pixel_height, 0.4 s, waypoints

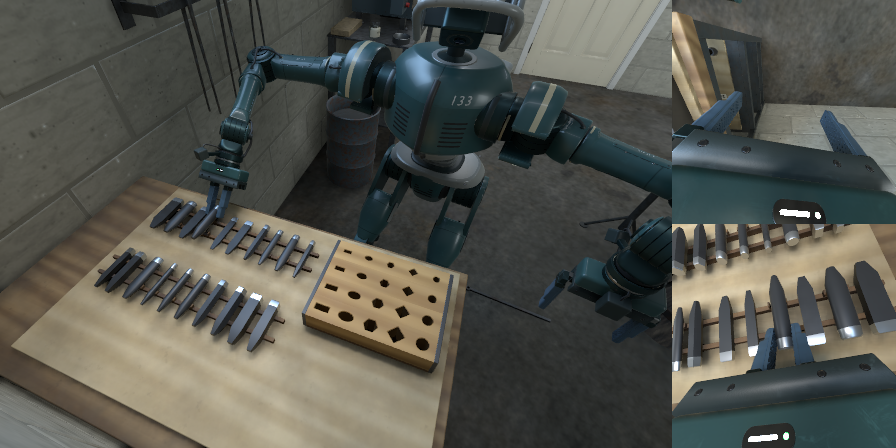R -301 618 602, -26 71 -65, -93 -1 36, 22. L 446 550 279, 0 100 0, 85 0 -53, 110. Base. Camera 664, 1 74 67, 100 -1 0

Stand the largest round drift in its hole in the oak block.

R221205093502482518478 L580317114 B500500500
